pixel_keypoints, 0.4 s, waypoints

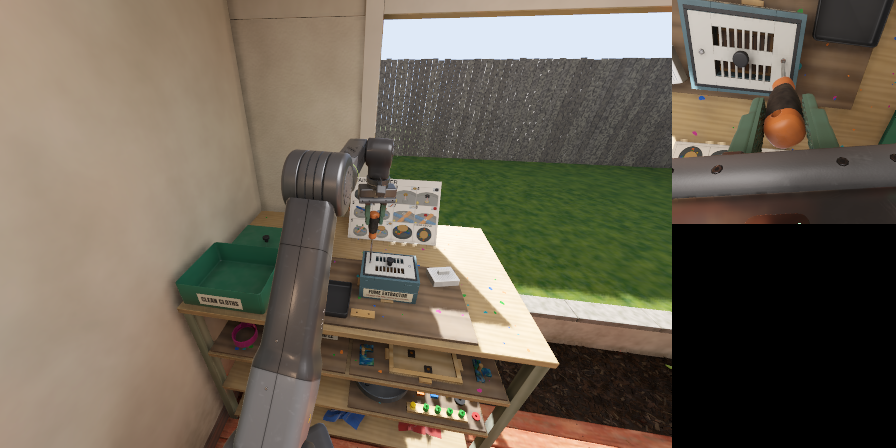R 124 -12 848, -1 85 53, -100 1 -4, 33. Camera 1577, 0 -86 -52

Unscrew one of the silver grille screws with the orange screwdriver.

R541444506542492517533498492
